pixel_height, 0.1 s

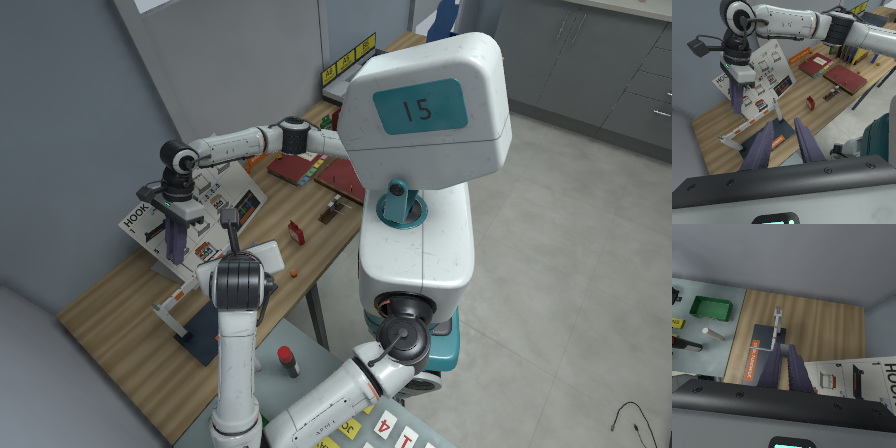R -431 734 475, -28 87 -41, -81 1 59, 14. L -213 595 389, -26 71 66, 93 0 37, 38. Base. Camera 1012, -4 79 61, 100 5 0

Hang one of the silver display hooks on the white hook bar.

R169272261499500501486 L243251417500500500500 B500500500
